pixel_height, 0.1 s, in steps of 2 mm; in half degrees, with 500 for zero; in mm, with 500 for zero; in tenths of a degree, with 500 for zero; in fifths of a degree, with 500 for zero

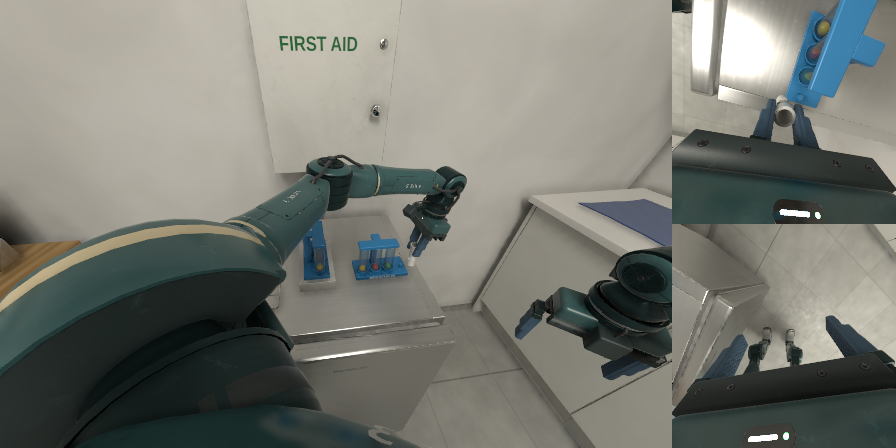R 395 405 191, 5 100 6, 84 -1 -55, 110. L 225 432 483, -19 98 -4, -19 0 98, 24. Base. Head 51 36. Camera 1411, 0 58 81, 100 0 0

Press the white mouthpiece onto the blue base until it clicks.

L406246478500507501491
